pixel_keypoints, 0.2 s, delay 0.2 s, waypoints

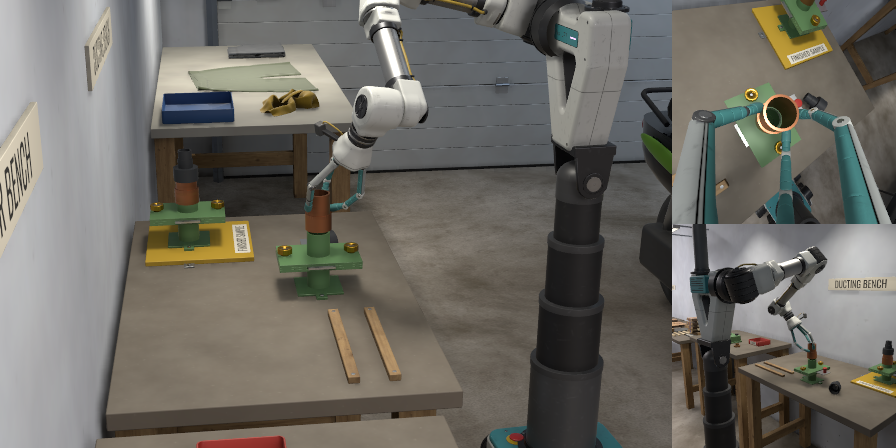R -25 -46 2218, -36 62 70, 76 -25 61, 40, tips 0 -41 201, 16 12 202, -13 12 201. Camera 1707, 0 -94 -33

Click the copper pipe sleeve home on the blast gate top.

R508418502480477504496470500t500527494i491479494m510479494
